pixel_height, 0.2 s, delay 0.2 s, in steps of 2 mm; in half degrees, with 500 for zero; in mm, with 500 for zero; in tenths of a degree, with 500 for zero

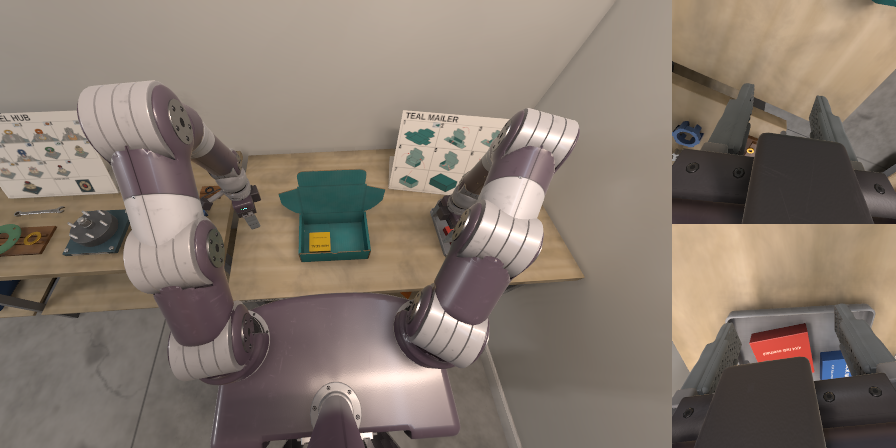R 363 736 417, -1 100 1, -21 -1 98, 93. L -257 645 401, 0 100 -1, 37 -1 -93, 56. Base. Camera 1676, 0 87 50, 100 0 0

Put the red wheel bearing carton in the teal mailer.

R465226464500495498500 L252215516500500500500 B500500500
